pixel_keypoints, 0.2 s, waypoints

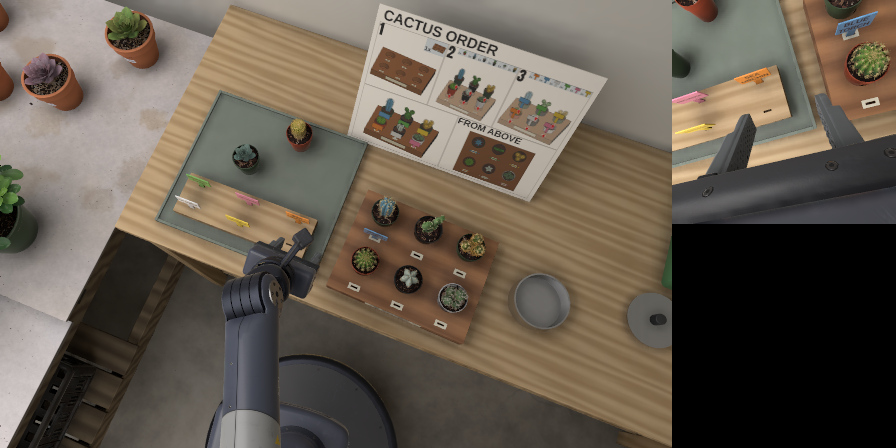R -69 50 921, 21 -25 94, 92 37 -10, 62. Base. Camera 1048, 0 -27 -96

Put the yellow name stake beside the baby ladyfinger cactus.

R407565508411520507451545508 B500500500
